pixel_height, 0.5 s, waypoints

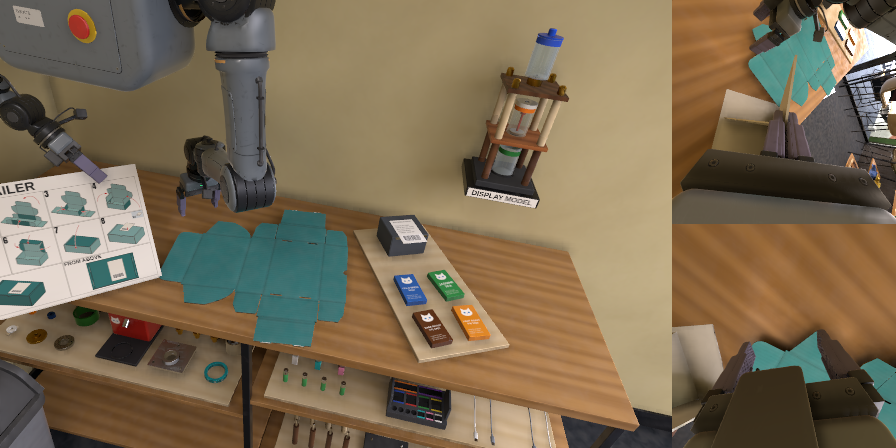R -333 743 1101, -14 97 19, 80 0 60, 90. L -529 587 962, 70 71 -5, 45 -50 -74, 7. Base. Camera 836, 6 57 82, 99 -10 0

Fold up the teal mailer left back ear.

R198205093 L098176249500500500493 B500500500
